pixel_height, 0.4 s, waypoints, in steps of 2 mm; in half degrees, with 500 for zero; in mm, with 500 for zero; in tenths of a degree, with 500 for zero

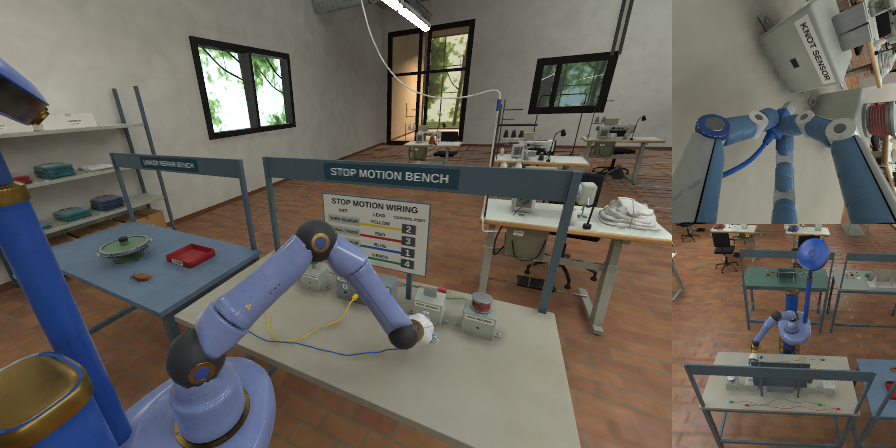R 255 677 767, 45 55 70, 87 -43 -22, 6, tips 0 -14 144, 3 2 140, -13 8 145. Base. Camera 1604, -2 37 93, 100 5 0

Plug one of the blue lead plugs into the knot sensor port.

R425327462495494504494t499516491i506504504m517479484 B500500500
